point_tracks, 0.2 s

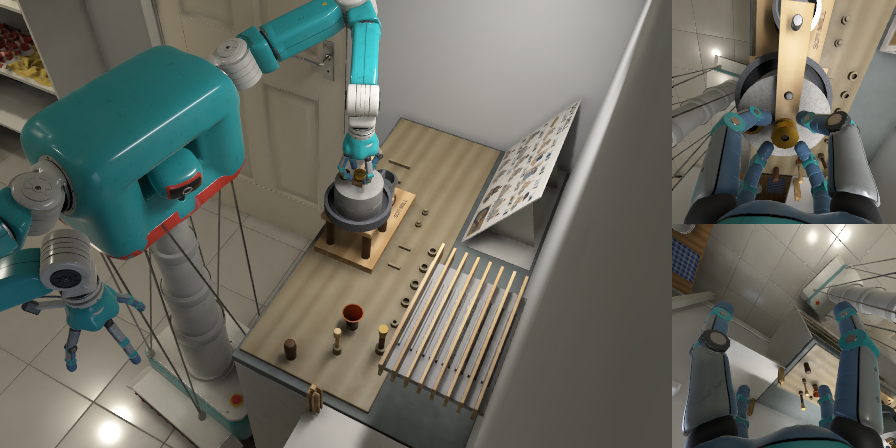R -393 190 1027, -1 65 76, 61 -60 52, 126, tips 0 -73 123, 72 0 123, 0 72 123, -72 0 123. L 57 -124 1439, 0 65 76, 90 -33 28, 40, tips 0 27 123, 27 0 123, 0 -26 123, -27 0 123. Base. Camera 1279, 1 -65 -76
0: (84.7, 294.9, 0.936)
1: (70.4, 364.7, 0.989)
2: (139.3, 305.3, 1.065)
3: (0.000, -0.073, 0.123)
4: (0.072, 0.000, 0.123)
5: (0.000, 0.072, 0.123)
6: (-0.072, 0.000, 0.123)
10: (360.3, 133.2, 1.348)
11: (369.6, 167.7, 1.447)
12: (347.6, 175.2, 1.431)
13: (0.000, 0.027, 0.123)
14: (0.027, 0.000, 0.123)
15: (0.000, -0.026, 0.123)
16: (-0.027, 0.000, 0.123)
base: (0.000, 0.000, 0.000)

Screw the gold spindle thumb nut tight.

0: (84.9, 294.8, 0.936)
1: (70.5, 364.5, 0.989)
2: (139.4, 305.2, 1.065)
10: (359.9, 133.1, 1.347)
11: (364.8, 165.6, 1.451)
12: (352.2, 177.4, 1.425)
13: (0.000, 0.023, 0.123)
14: (0.022, 0.000, 0.123)
15: (0.000, -0.022, 0.123)
16: (-0.022, 0.000, 0.123)
